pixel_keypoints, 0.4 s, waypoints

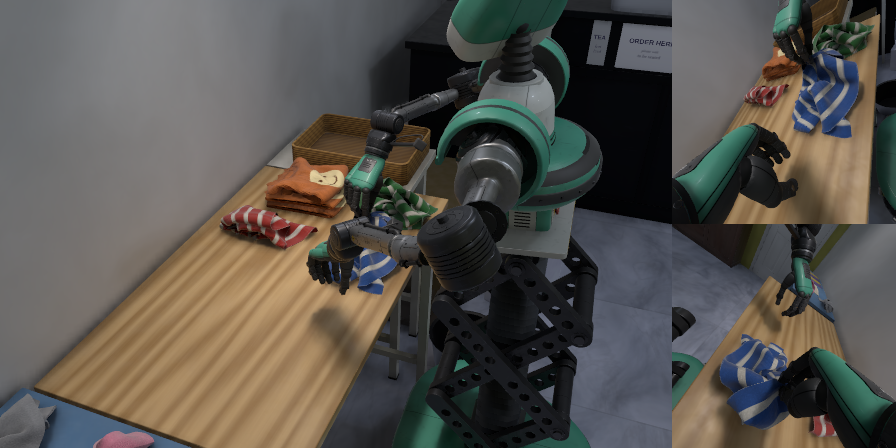R 78 -27 1631, 1 85 52, -56 43 -70, 0, tips 13 50 120, 20 59 126, 2 54 125, -12 50 122, -28 51 109. L 5 124 1434, 3 83 55, 41 49 -77, 30, tips 15 -24 124, 21 -70 126, 4 -69 126, -13 -70 122, -28 -72 109. Base. Camera 978, -3 -84 -55

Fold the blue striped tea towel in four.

R525391487528456488523460489t507522487i499478490m503491495r500501500l500500500 L500516500507597498496575502t500500500i500500500m500500500r500500500l500500500 B500500500
